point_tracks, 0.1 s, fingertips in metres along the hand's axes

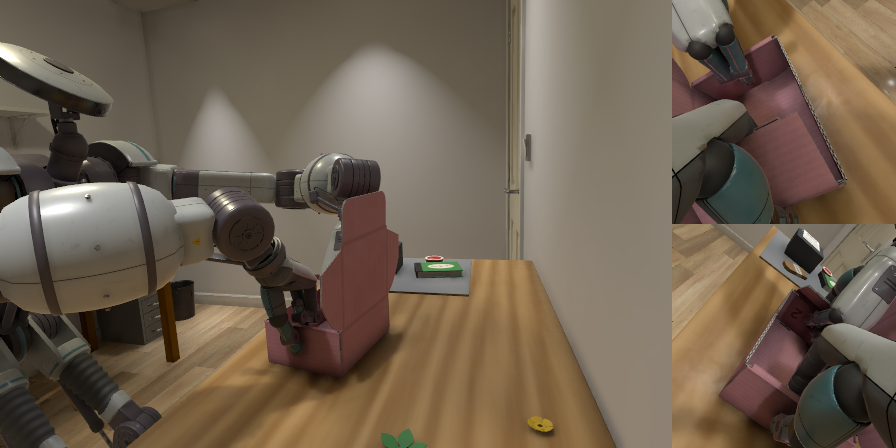R -61 198 700, 17 98 11, 47 -17 86, 0, tips 22 49 151, 24 74 154, 9 56 78. L 27 159 866, 20 83 52, 31 -56 77, 3, tips 17 -32 153, 29 -55 152, 7 -56 137. Base. Camera 351, -6 -99 -16
0: (285.7, 271.9, 0.687)
1: (295.3, 344.0, 0.691)
2: (301.8, 339.0, 0.709)
3 thumb: (0.022, 0.049, 0.151)
4 index: (0.024, 0.074, 0.154)
5 middle: (0.009, 0.056, 0.078)
10: (336.6, 254.2, 0.803)
11: (349.7, 296.2, 0.875)
12: (346.5, 304.2, 0.857)
13 thumb: (0.017, -0.032, 0.153)
14 index: (0.029, -0.055, 0.152)
15 middle: (0.007, -0.056, 0.137)
base: (0.000, 0.000, 0.000)

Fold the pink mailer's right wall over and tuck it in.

0: (285.3, 271.2, 0.686)
1: (295.1, 343.3, 0.691)
2: (301.6, 338.3, 0.708)
3 thumb: (0.022, 0.057, 0.148)
4 index: (0.026, 0.062, 0.150)
10: (336.6, 255.3, 0.804)
11: (350.1, 296.5, 0.877)
12: (346.9, 304.7, 0.858)
13 thumb: (0.018, -0.033, 0.153)
14 index: (0.028, -0.056, 0.152)
15 middle: (0.007, -0.058, 0.138)
